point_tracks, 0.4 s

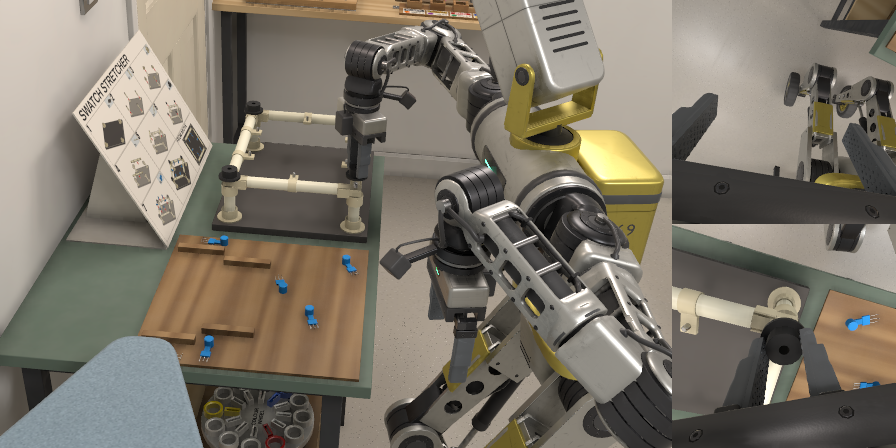R 40 -106 1627, -5 85 53, 42 50 -76, 29. L 139 145 1095, -5 85 53, -11 -53 84, 110. Base. Camera 920, 5 -85 -53
0: (361.1, 106.4, 1.563)
1: (351.0, 159.9, 1.645)
2: (362.4, 171.7, 1.608)
10: (458.1, 260.3, 1.031)
11: (435.1, 307.3, 1.149)
12: (457.9, 374.5, 1.040)
base: (0.000, 0.000, 0.000)

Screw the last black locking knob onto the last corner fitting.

0: (359.8, 110.9, 1.566)
1: (352.8, 167.2, 1.638)
2: (358.3, 171.9, 1.624)
